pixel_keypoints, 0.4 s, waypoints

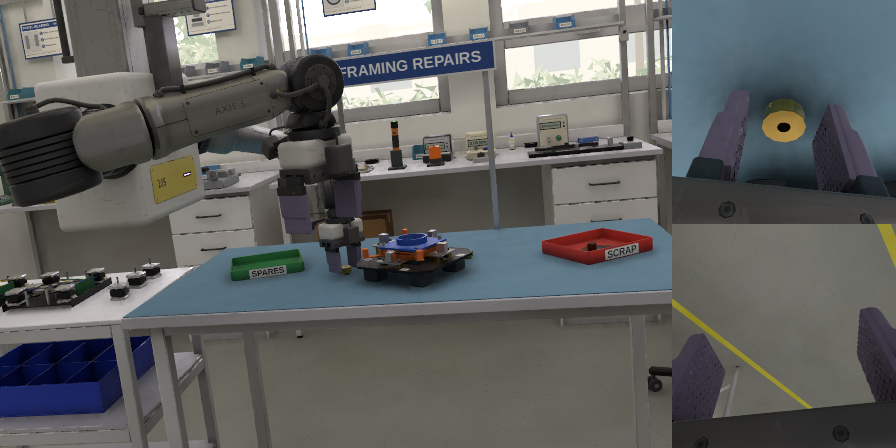R -16 -11 949, 12 98 18, 62 -21 75, 94. L 21 95 1666, 11 98 17, 78 -20 59, 47. Base. Camera 412, -12 -98 -18

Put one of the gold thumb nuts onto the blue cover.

R476352500 L502484500513557493504561507 B499500500
